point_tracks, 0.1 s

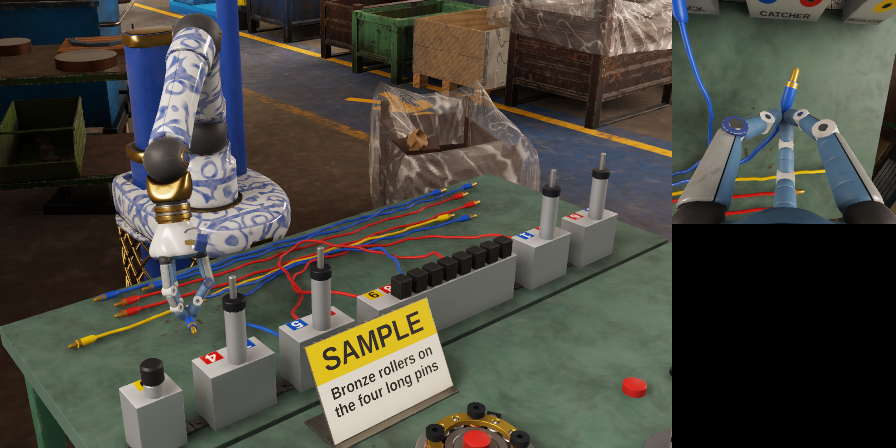R -252 143 1350, 11 99 8, -99 12 -11, 0, tips 0 -11 147, 7 4 148, -2 5 143. Base. Camera 764, -1 -91 -40
0: (175.3, 237.6, 1.340)
1: (190.4, 307.6, 1.351)
2: (178.3, 309.2, 1.349)
3: (0.000, -0.011, 0.147)
4: (0.007, 0.004, 0.148)
5: (-0.002, 0.005, 0.143)
base: (0.000, 0.000, 0.000)

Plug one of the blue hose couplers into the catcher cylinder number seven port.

0: (178.8, 243.7, 1.331)
1: (205.4, 311.5, 1.347)
2: (179.2, 317.1, 1.337)
3: (0.000, 0.013, 0.132)
4: (-0.023, -0.013, 0.122)
5: (0.017, -0.009, 0.126)
